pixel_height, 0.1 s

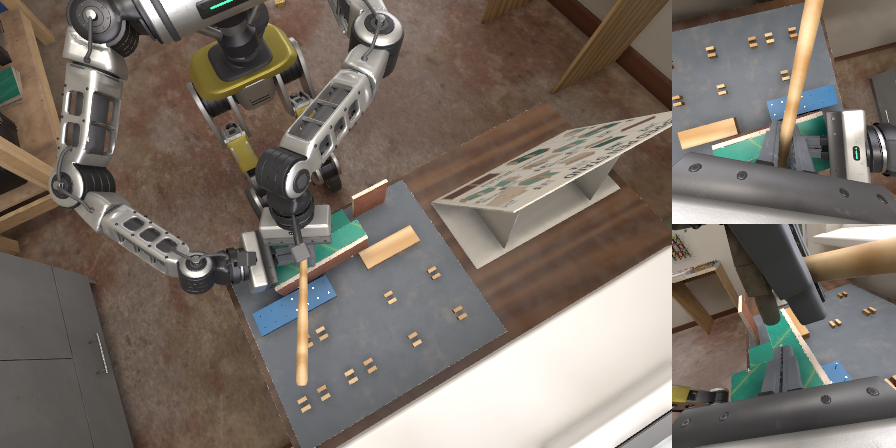R -106 684 191, 87 40 28, 31 0 -95, 1. L -93 617 159, 3 94 -35, -100 2 -1, 12. Base. Camera 806, -6 94 34, 100 6 0

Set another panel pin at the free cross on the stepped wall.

R303251126500500500499 L305258189500500500488 B500500500
